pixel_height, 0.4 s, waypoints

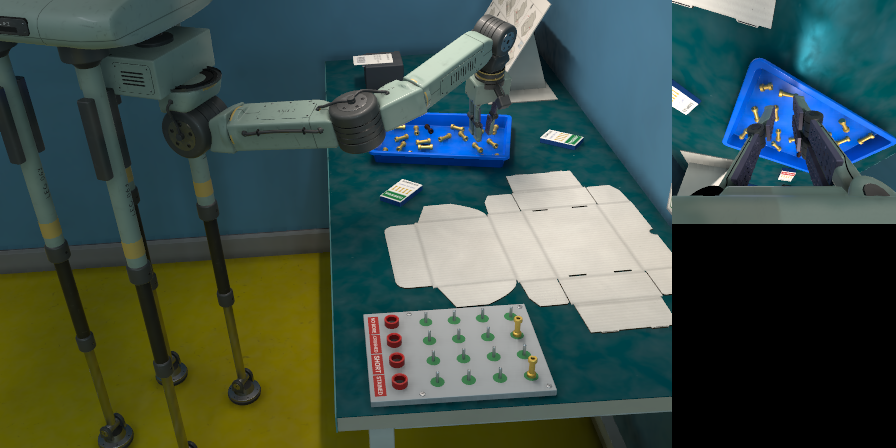R 287 745 1575, -2 97 25, -95 6 -29, 22. Base. Camera 839, -3 53 85, 100 7 0

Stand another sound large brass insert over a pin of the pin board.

R479128068508498510500 B500500500
